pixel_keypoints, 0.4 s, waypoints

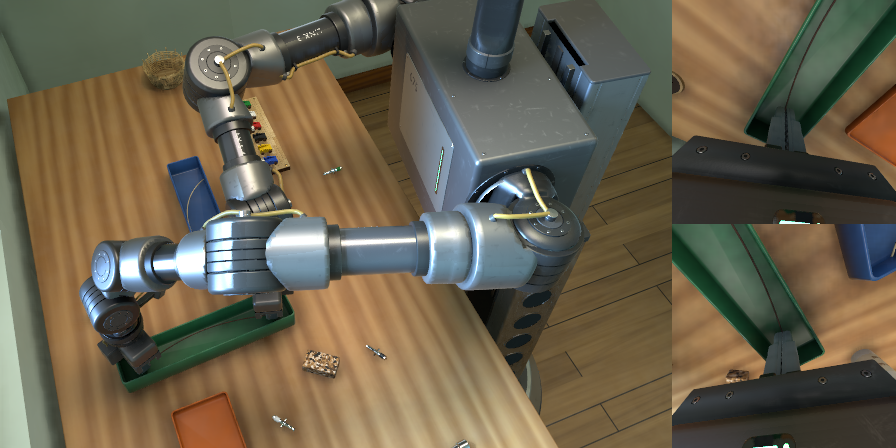R -119 161 1280, 1 60 80, -10 -79 60, 0. L -341 244 1217, 1 61 80, 70 56 -44, 2. Base. Camera 1142, 0 -61 -79

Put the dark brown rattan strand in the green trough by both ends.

R430581507435640507435626506 L291661507311717505302702507 B500500500
